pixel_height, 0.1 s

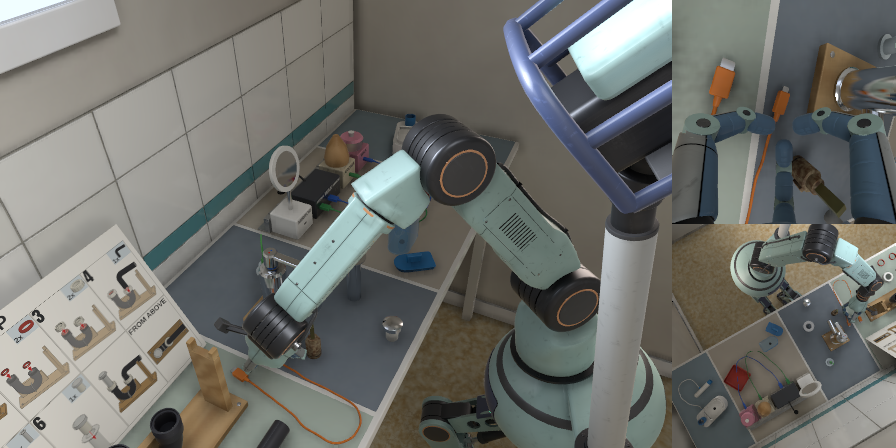R -154 817 652, -17 85 51, 70 -26 67, 20, tips 0 -18 132, 15 9 133, -16 9 132. Base. Camera 855, -2 62 78, 100 3 0

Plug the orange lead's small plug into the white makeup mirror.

R270352026t500499500i500500500m500500500 B500500500
